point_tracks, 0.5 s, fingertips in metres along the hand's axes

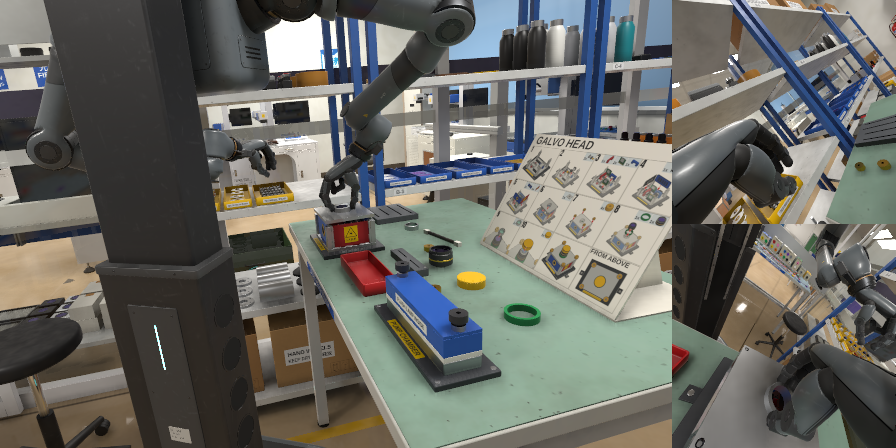R 15 -52 1134, 9 95 31, -100 8 3, 38, tips 17 18 123, 26 72 124, 6 73 124, -14 42 57. L -202 -164 1248, 35 62 70, -32 78 -54, 12, tips 16 -32 123, 25 -61 124, 6 -61 125, -13 -40 67. Base. Camera 377, -8 -96 -28
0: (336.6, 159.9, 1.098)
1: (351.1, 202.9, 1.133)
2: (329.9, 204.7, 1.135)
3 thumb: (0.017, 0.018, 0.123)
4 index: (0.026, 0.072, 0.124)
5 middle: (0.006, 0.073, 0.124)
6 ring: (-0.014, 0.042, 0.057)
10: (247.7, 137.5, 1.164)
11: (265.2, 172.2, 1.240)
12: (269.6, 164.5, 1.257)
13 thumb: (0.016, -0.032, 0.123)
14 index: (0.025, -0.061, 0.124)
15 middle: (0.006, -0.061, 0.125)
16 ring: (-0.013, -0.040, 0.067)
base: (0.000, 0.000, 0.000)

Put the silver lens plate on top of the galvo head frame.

0: (337.0, 162.9, 1.100)
1: (348.7, 206.0, 1.136)
2: (333.0, 207.3, 1.137)
3 thumb: (0.017, 0.035, 0.120)
4 index: (0.026, 0.064, 0.123)
5 middle: (0.006, 0.064, 0.122)
6 ring: (-0.013, 0.042, 0.057)
10: (247.6, 137.5, 1.164)
11: (265.1, 172.2, 1.240)
12: (269.6, 164.5, 1.257)
15 middle: (0.006, -0.061, 0.124)
